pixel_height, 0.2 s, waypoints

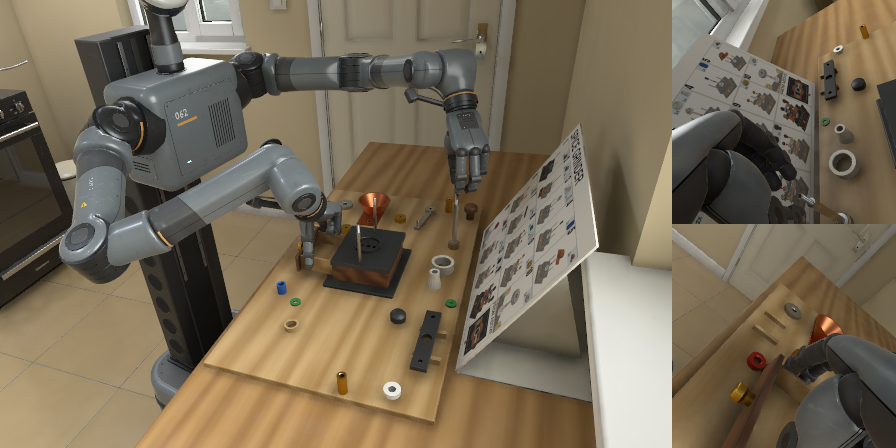R -70 559 839, 1 100 2, 36 -3 93, 93, tips 17 -9 123, 29 101 125, 6 100 125, -14 42 56. L 211 447 868, 0 100 -1, -15 0 99, 23, tips 17 -27 123, 25 -66 124, 6 -66 124, -13 -40 66. Base. Camera 610, -3 52 85, 100 7 0

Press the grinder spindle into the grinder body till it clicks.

R327246051500500500485t502533504i499482502m499482500r500500500 L458181163500500500495t500495499i500503499m500503499r500500499 B500500500
